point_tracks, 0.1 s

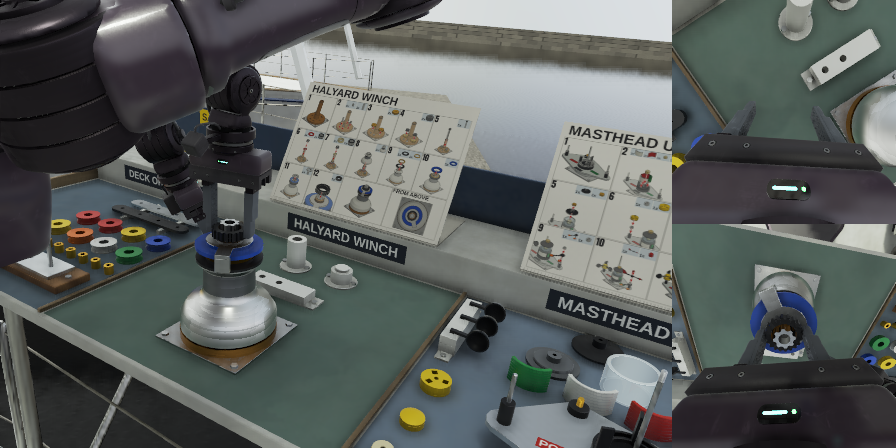R -161 3 808, -8 92 37, -96 -18 23, 52. L -243 22 1031, 31 81 50, 39 37 -84, 80. Base. Camera 501, 8 -93 -37
0: (230.0, 148.0, 0.763)
1: (250.9, 229.0, 0.799)
2: (208.1, 220.6, 0.816)
10: (181.9, 182.1, 0.970)
11: (215.2, 244.6, 0.988)
12: (205.5, 224.5, 1.073)
base: (0.000, 0.000, 0.000)

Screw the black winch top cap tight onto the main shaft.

0: (229.9, 148.4, 0.763)
1: (254.3, 230.5, 0.796)
2: (205.3, 220.7, 0.817)
10: (182.0, 182.1, 0.970)
11: (215.3, 244.6, 0.988)
12: (205.6, 224.5, 1.072)
